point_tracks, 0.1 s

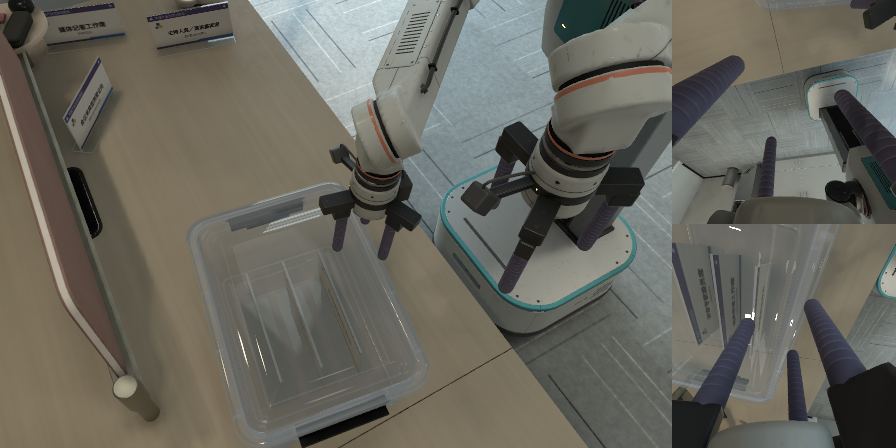R 42 24 906, -9 59 80, 16 -79 60, 68. L 224 20 658, 1 56 83, -48 -73 49, 116. Camera 949, -1 -56 -83
0: (372.0, 190.3, 0.810)
1: (357.3, 260.4, 0.880)
2: (364.7, 216.7, 0.932)
10: (560.1, 175.7, 0.558)
11: (491.2, 199.2, 0.691)
12: (566.8, 285.9, 0.624)

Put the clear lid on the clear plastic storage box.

0: (362.9, 184.2, 0.796)
1: (346.5, 259.9, 0.856)
2: (356.6, 218.7, 0.914)
10: (561.1, 174.9, 0.558)
11: (491.9, 198.7, 0.691)
12: (567.7, 285.3, 0.624)
